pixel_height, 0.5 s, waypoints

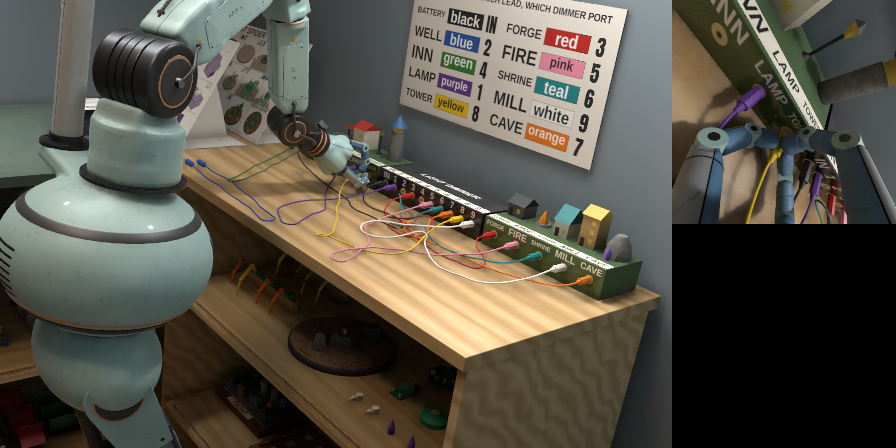R 123 504 1736, 72 50 49, 70 -44 -57, 7, tips 0 -14 133, 5 3 129, -12 8 133. Base. Camera 539, 4 34 94, 99 -11 0

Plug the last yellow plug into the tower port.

R364173034500500500493t500508495i494497496m512492491 B500500500
